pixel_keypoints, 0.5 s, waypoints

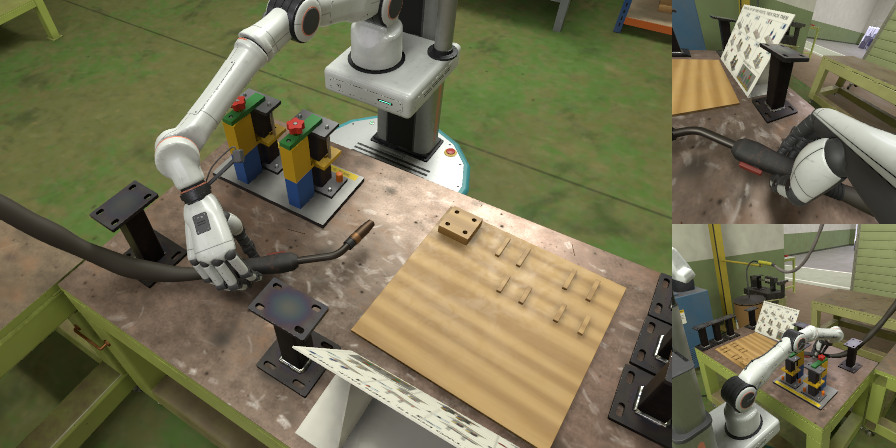R -183 94 1174, 43 55 72, 8 77 -64, 31, tips 21 39 177, 29 92 179, 5 92 177, -17 94 171, -39 93 155. Base. Camera 981, -5 -65 -76

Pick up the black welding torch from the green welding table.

R391514510430542499430560509t500541485i500474491m500491497r500498500l502496499 B500500500
